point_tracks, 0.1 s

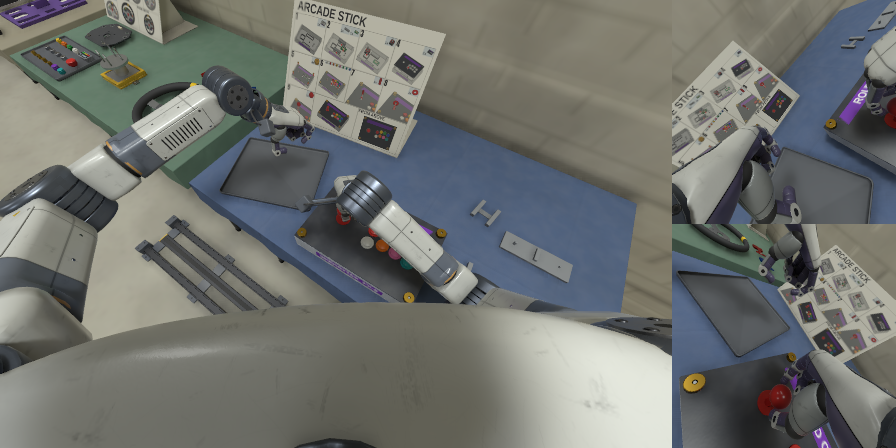R 18 -39 628, -1 48 88, -12 -87 47, 23, tips 14 21 124, 16 74 126, 6 45 69, -10 41 63, -21 41 56. L -111 -203 657, -1 47 88, -80 53 -29, 28, tips 16 -17 107, 16 -77 108, 7 -43 74, -10 -40 66, -21 -39 59. Base. Head -3 62. Camera 647, 0 -47 -88
0: (343.9, 178.0, 0.523)
1: (343.3, 215.1, 0.618)
2: (341.1, 201.0, 0.638)
3: (0.014, 0.021, 0.124)
4: (0.016, 0.074, 0.126)
5: (0.006, 0.045, 0.069)
6: (-0.010, 0.041, 0.063)
7: (-0.021, 0.041, 0.056)
10: (285.9, 107.9, 0.551)
11: (285.9, 151.4, 0.650)
12: (301.1, 143.6, 0.664)
13: (0.016, -0.017, 0.107)
14: (0.016, -0.077, 0.108)
15: (0.007, -0.043, 0.074)
16: (-0.010, -0.040, 0.066)
17: (-0.021, -0.039, 0.059)
base: (0.000, 0.000, 0.000)
head: (-0.050, 1.080)

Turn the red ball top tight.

0: (344.0, 178.0, 0.523)
1: (343.1, 213.5, 0.620)
2: (341.4, 202.5, 0.636)
3: (-0.005, 0.029, 0.124)
4: (0.034, 0.066, 0.126)
10: (286.0, 107.9, 0.551)
11: (285.9, 151.5, 0.650)
12: (301.1, 143.6, 0.664)
13: (0.016, -0.017, 0.106)
15: (0.007, -0.043, 0.073)
17: (-0.022, -0.039, 0.059)
